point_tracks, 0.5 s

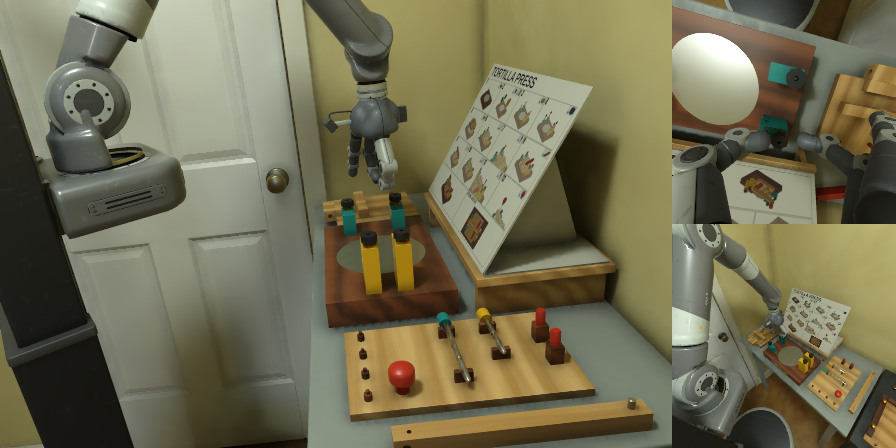R 91 -82 1069, 11 92 36, -21 -34 92, 32, tips 0 -29 157, 30 113 166, 0 27 160, -30 117 163. Base. Camera 461, -11 -93 -36
0: (374.2, 125.1, 1.025)
1: (382.9, 186.6, 1.045)
2: (375.7, 179.8, 1.093)
3: (0.000, -0.029, 0.157)
4: (0.030, 0.113, 0.166)
5: (0.000, 0.027, 0.160)
6: (-0.030, 0.117, 0.163)
base: (0.000, 0.000, 0.000)

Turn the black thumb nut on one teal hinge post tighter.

0: (355.8, 124.7, 1.024)
1: (372.2, 184.0, 1.052)
2: (350.6, 181.8, 1.082)
4: (0.030, 0.124, 0.158)
6: (-0.030, 0.123, 0.158)
